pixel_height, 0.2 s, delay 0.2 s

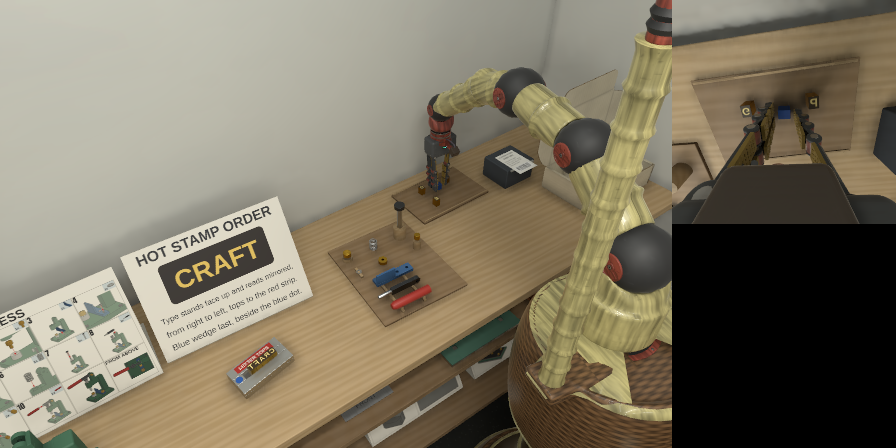R 248 1071 1391, 1 100 0, 90 -1 44, 31. Base. Camera 1113, -6 66 75, 100 9 0

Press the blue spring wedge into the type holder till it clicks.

R437180043500500500469 B500500500
